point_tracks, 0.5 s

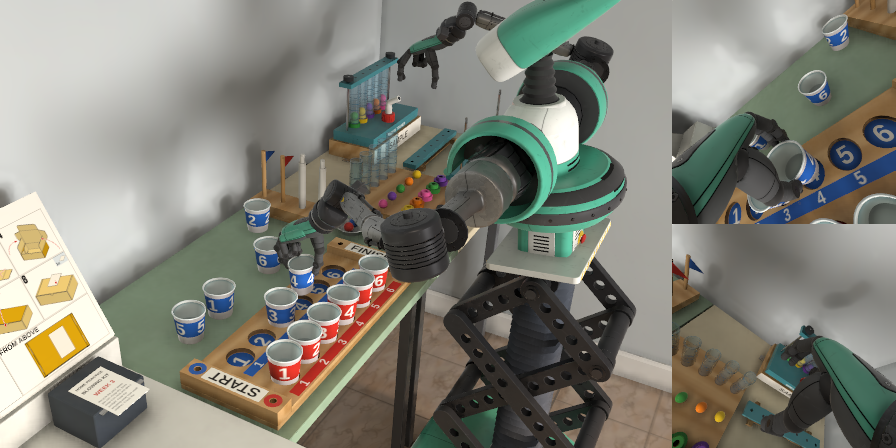R 224 -394 2134, -7 86 51, -87 -30 39, 82, tips 15 -1 124, 24 95 125, 6 95 126, -10 41 66, -22 39 60. L -73 86 1657, -3 87 49, 87 26 -42, 47, tips 15 -13 124, 24 -74 125, 6 -75 125, -10 -43 56, -22 -42 51. Base. Camera 998, 2 -87 -49
0: (422.3, 36.1, 2.072)
1: (433.9, 83.4, 2.114)
2: (400.1, 74.8, 2.154)
3: (0.015, -0.001, 0.124)
4: (0.024, 0.095, 0.125)
5: (0.006, 0.095, 0.126)
6: (-0.010, 0.041, 0.066)
7: (-0.022, 0.039, 0.060)
10: (300.9, 213.9, 1.598)
11: (313.9, 268.0, 1.643)
12: (287.2, 259.0, 1.671)
13: (0.015, -0.013, 0.124)
14: (0.024, -0.074, 0.125)
15: (0.006, -0.075, 0.125)
16: (-0.010, -0.043, 0.056)
17: (-0.022, -0.042, 0.051)
base: (0.000, 0.000, 0.000)

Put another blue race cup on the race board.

0: (422.3, 36.1, 2.073)
1: (433.9, 83.5, 2.114)
2: (400.0, 74.8, 2.154)
4: (0.024, 0.095, 0.126)
6: (-0.010, 0.041, 0.065)
7: (-0.021, 0.039, 0.060)
10: (299.0, 225.2, 1.610)
11: (308.5, 278.1, 1.656)
12: (287.9, 271.1, 1.678)
13: (0.015, -0.022, 0.123)
14: (0.024, -0.070, 0.125)
15: (0.006, -0.070, 0.124)
16: (-0.010, -0.042, 0.056)
17: (-0.021, -0.042, 0.052)
